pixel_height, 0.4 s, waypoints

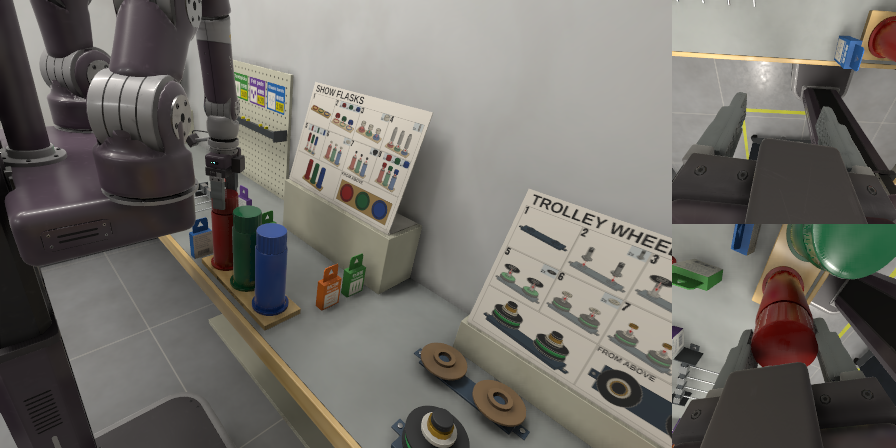R -235 393 840, 0 100 0, -17 0 -99, 62. L -431 327 981, 0 100 -1, 57 -1 -82, 78. Base. Camera 598, 5 46 89, 99 -10 0

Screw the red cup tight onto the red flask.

R224199201500595500490 L165148271500500500500 B500500500
